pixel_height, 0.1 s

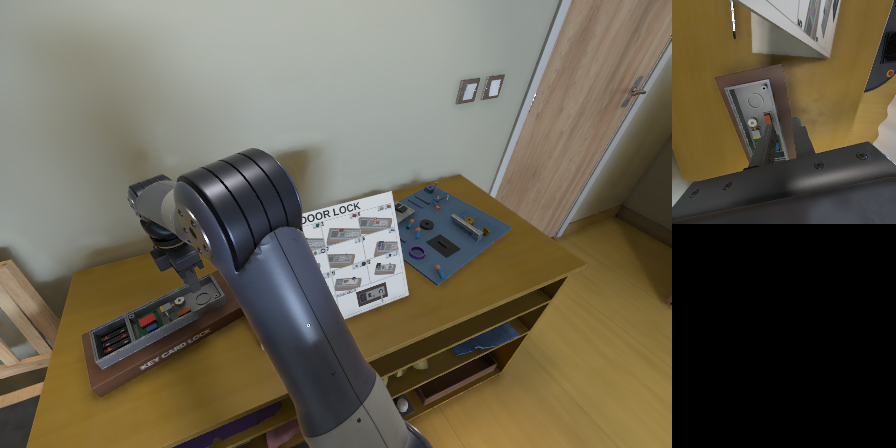R -317 544 457, -1 100 0, 69 0 -72, 25. Base. Camera 734, 0 64 77, 100 0 0

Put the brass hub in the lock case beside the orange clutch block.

R200279220500498499500 B500500500
